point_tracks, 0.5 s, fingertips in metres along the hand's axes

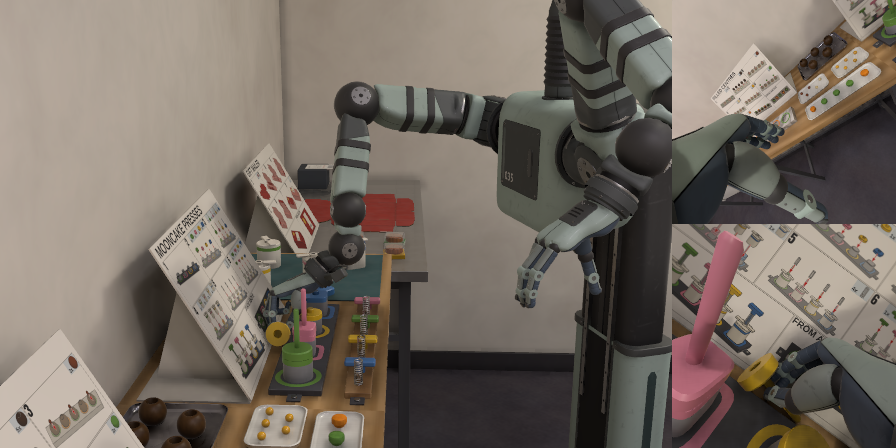R -106 200 1562, -17 98 -4, -98 -17 4, 4, tips 13 31 105, 20 48 106, 6 47 105, -8 34 52. L 276 83 1012, 2 96 27, 97 -8 23, 81, tips 13 10 103, 18 -89 104, 3 -89 105, -11 -90 102. Base. Camera 625, -2 -96 -26
0: (290.6, 266.0, 1.567)
1: (285.6, 329.1, 1.562)
2: (273.4, 326.9, 1.563)
3 thumb: (0.013, 0.031, 0.105)
4 index: (0.020, 0.048, 0.106)
5 middle: (0.006, 0.047, 0.105)
6 ring: (-0.008, 0.034, 0.052)
10: (564.0, 195.7, 0.980)
11: (594.7, 286.1, 1.024)
12: (521.1, 294.3, 1.000)
13 thumb: (0.013, 0.010, 0.103)
14 index: (0.018, -0.089, 0.104)
15 middle: (0.003, -0.089, 0.105)
16 ring: (-0.011, -0.090, 0.102)
base: (0.000, 0.000, 0.000)

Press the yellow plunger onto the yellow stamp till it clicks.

0: (294.4, 237.3, 1.571)
1: (288.7, 299.8, 1.572)
2: (278.5, 297.9, 1.572)
3 thumb: (0.014, 0.045, 0.100)
4 index: (0.019, 0.040, 0.103)
5 middle: (0.005, 0.041, 0.103)
6 ring: (-0.008, 0.035, 0.048)
10: (564.0, 195.4, 0.980)
11: (594.8, 285.7, 1.024)
12: (521.2, 293.9, 1.000)
